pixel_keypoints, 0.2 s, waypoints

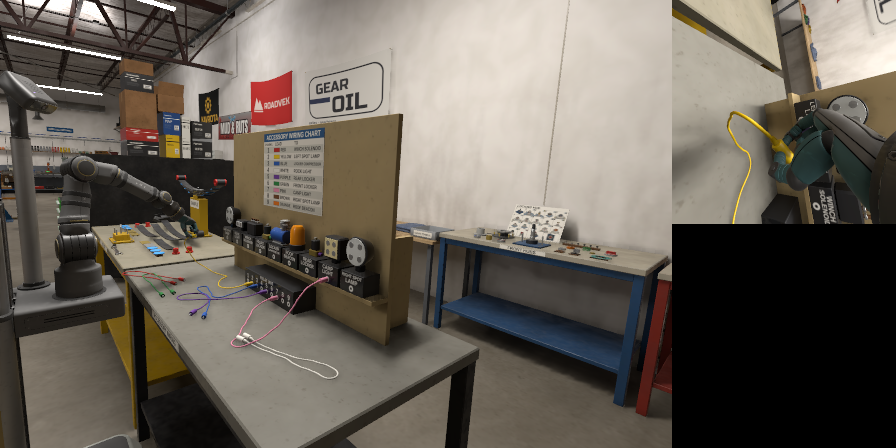R -633 61 1576, 34 94 4, 35 -17 92, 3, tips 14 28 90, 15 49 92, 5 37 53. Base. Camera 1383, 4 -99 -15

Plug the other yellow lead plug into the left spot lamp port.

R349478501360516515361515507t502515492i503485490m500500500
